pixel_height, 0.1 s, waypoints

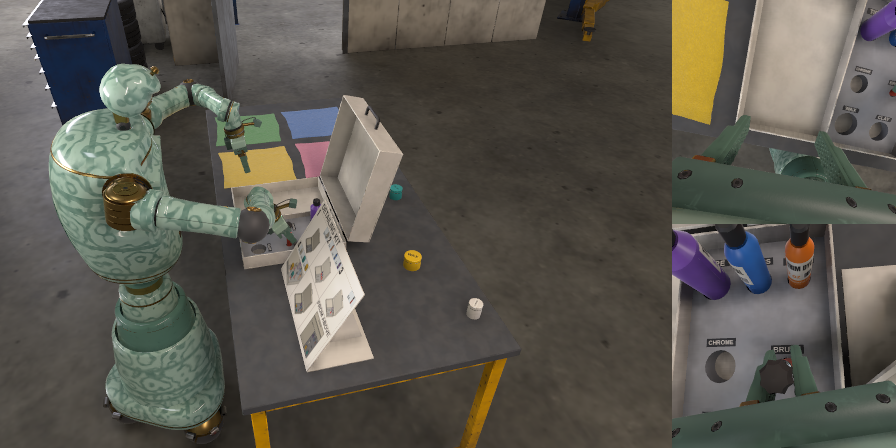R -138 1100 1338, 45 87 21, 42 0 -91, 18. L -313 946 1570, 18 98 4, 25 0 -97, 79. Base. Camera 1160, 1 61 79, 100 -1 0

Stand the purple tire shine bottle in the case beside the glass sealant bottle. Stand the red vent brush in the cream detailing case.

R290236060500500500497 L245162213500501500500 B500500500
